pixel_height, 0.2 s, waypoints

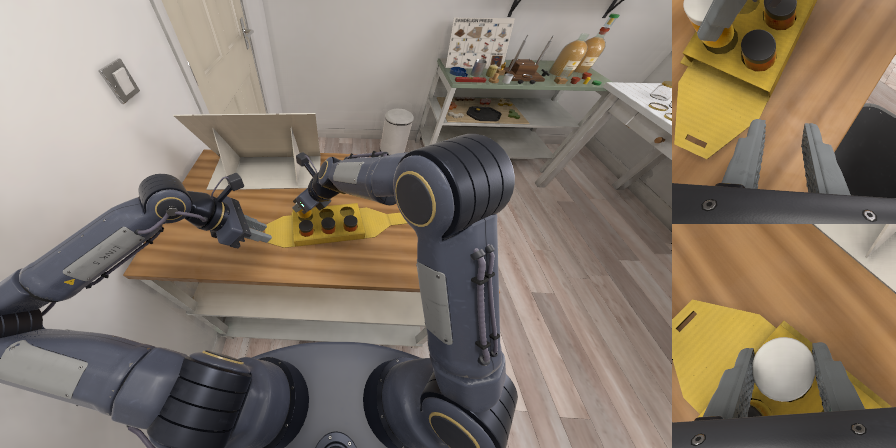R -100 538 500, -48 80 37, 61 0 79, 42. L -180 484 350, 51 82 27, 47 0 -88, 28. Base. Head 0 52. Camera 629, 0 79 61, 100 0 0

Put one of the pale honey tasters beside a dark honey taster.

R302205077500500500490 L262231145 B500500500
